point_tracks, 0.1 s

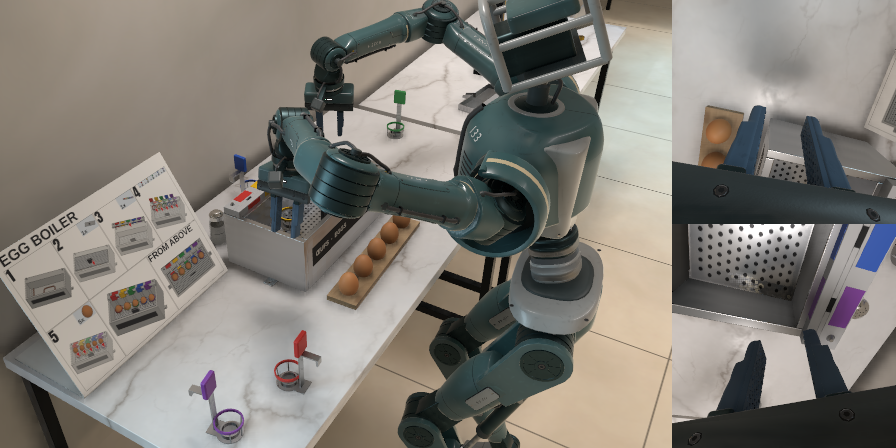R -13 -225 1672, 2 69 72, -100 -3 5, 34. L -97 8 1348, -9 90 44, -88 -28 38, 32. Base. Camera 1005, -1 -81 -59
0: (328.1, 87.1, 1.586)
1: (340.7, 129.1, 1.671)
2: (318.1, 128.6, 1.674)
10: (288.7, 169.1, 1.296)
11: (273.3, 223.2, 1.358)
12: (296.6, 230.8, 1.338)
base: (0.000, 0.000, 0.000)

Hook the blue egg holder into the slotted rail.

0: (304.8, 93.5, 1.586)
1: (313.9, 130.1, 1.685)
2: (292.5, 132.5, 1.676)
10: (292.8, 189.5, 1.258)
11: (275.5, 245.8, 1.314)
12: (299.8, 253.5, 1.294)
